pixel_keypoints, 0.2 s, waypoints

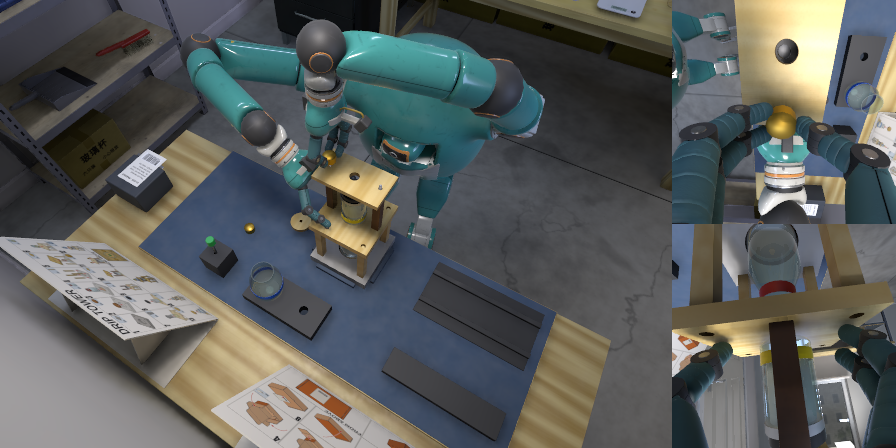R 5 -45 915, 70 64 32, 53 -76 37, 91, tips 0 -55 145, 12 54 146, -12 54 146. L -14 -133 788, 3 51 86, -53 74 -42, 18, tips 0 18 145, 12 -17 147, -12 -18 147. Base. Camera 943, -3 -53 -85

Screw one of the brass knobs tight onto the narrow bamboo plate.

R464418508488502509515442510t500498500i500499501m500500500 L488328504488404507495391499t500486495i500512496m500512496 B500500500
